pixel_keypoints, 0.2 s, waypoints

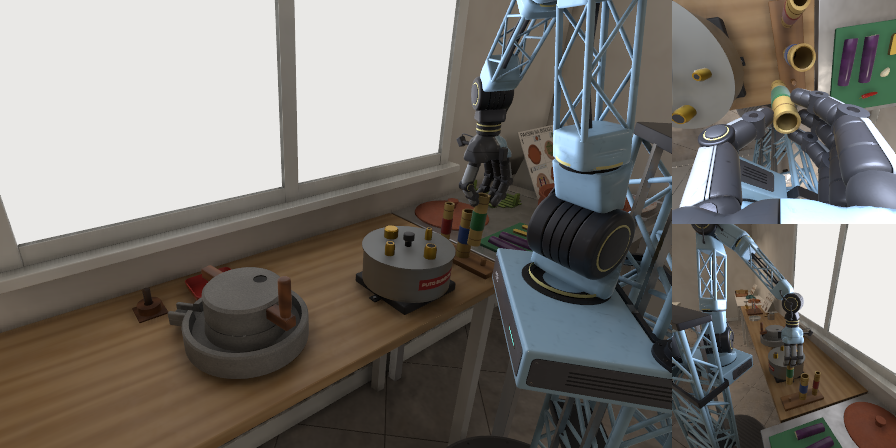R 401 -75 1159, 7 89 45, 89 -25 37, 30, tips 0 -25 175, 30 17 177, 0 28 179, -30 17 177. Camera 657, 2 -91 -42

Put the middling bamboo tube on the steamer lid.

R641381480632448483642444479t500508498i500500500m500489497r500500500
